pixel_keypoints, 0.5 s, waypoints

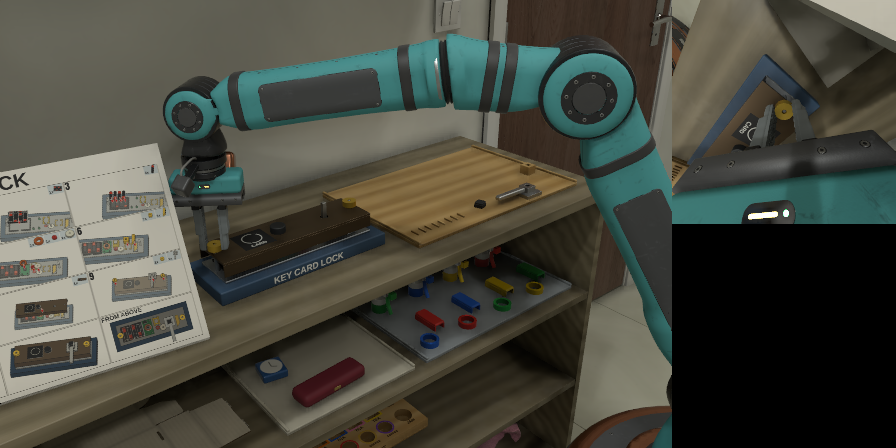R -200 28 1125, 3 90 43, -100 4 1, 23. Base. Camera 592, -4 -90 -43

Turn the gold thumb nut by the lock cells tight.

R370423501393515518365534484 B500500500
